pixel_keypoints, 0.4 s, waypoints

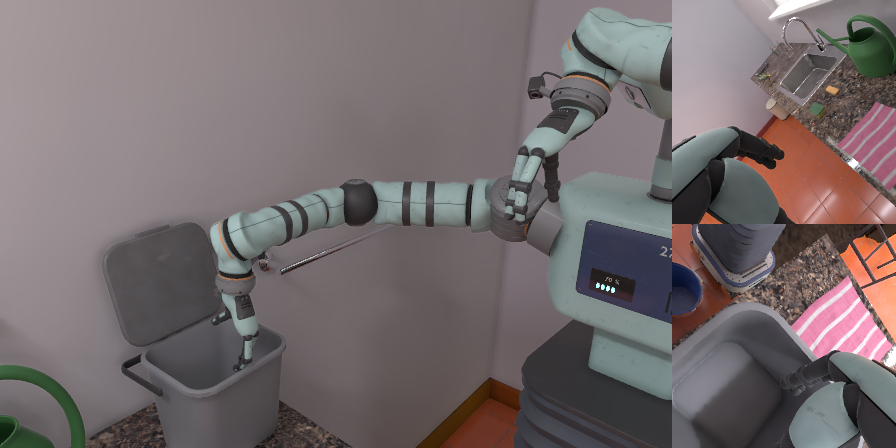R -190 210 953, -51 65 57, 55 75 -36, 79, tips 13 -8 104, 18 82 106, 4 86 105. L 238 -25 645, 0 94 34, 72 -24 65, 81, tips 13 10 103, 18 -89 104, 3 -89 105. Camera 1635, 0 -94 -34

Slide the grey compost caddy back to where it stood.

R421560469377587473406660470t500497499i500507498m500504500 L710316500
